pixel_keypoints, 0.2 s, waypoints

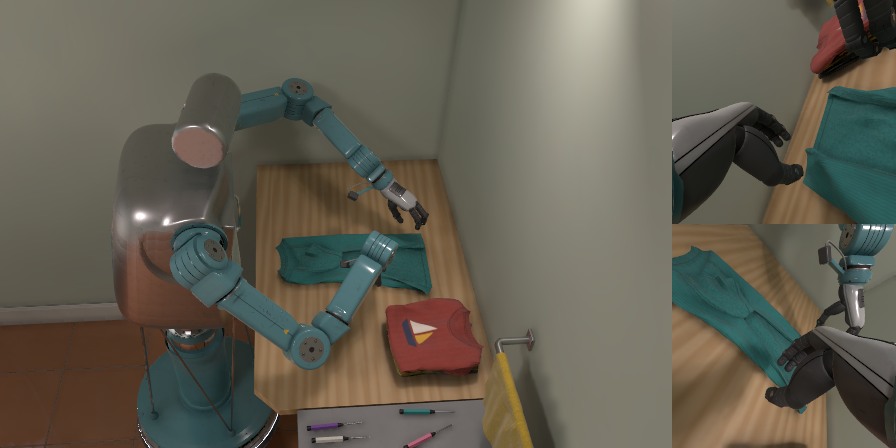R 113 133 1792, 8 74 66, 10 -67 74, 38, tips 15 21 124, 21 73 125, 4 73 125. L 206 -5 1919, 27 65 71, -81 -24 54, 42, tips 15 -19 124, 21 -75 126, 4 -75 125. Base. Camera 2220, 2 -71 -71

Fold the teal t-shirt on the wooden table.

R552531499553593499555565501t500501500i500501500m500500500 L560444508558485508580492507t500500500i500500500m500499500 B500500500
